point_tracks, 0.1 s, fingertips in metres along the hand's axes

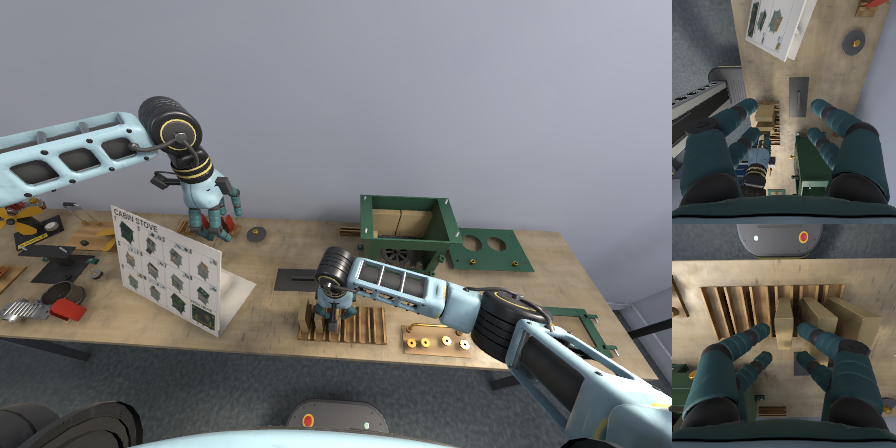R -1 230 656, 0 64 77, -100 -4 4, 27, tips 18 -22 131, 19 22 131, -19 22 131, -19 -22 131. L -244 -3 525, 0 64 77, 6 -76 64, 55, tips 18 36 131, 19 -35 131, -19 -36 131, -19 36 131. Base. Camera 787, 0 -64 -77
0: (334.2, 288.7, 0.564)
1: (343.2, 308.2, 0.655)
2: (325.8, 307.1, 0.657)
3 thumb: (0.018, -0.022, 0.131)
4 index: (0.019, 0.022, 0.131)
5 middle: (-0.019, 0.022, 0.131)
6 ring: (-0.019, -0.022, 0.131)
10: (199.4, 178.5, 0.433)
11: (229.0, 209.2, 0.549)
12: (216.5, 235.4, 0.501)
13 thumb: (0.018, 0.036, 0.131)
14 index: (0.019, -0.035, 0.131)
15 middle: (-0.019, -0.036, 0.131)
16 ring: (-0.019, 0.036, 0.131)
base: (0.000, 0.000, 0.000)

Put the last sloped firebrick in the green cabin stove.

0: (334.1, 290.6, 0.571)
1: (342.9, 309.5, 0.662)
2: (325.8, 308.5, 0.664)
4 index: (0.019, 0.021, 0.131)
10: (199.1, 178.7, 0.433)
11: (228.7, 209.4, 0.549)
12: (216.3, 235.4, 0.501)
13 thumb: (0.018, 0.035, 0.131)
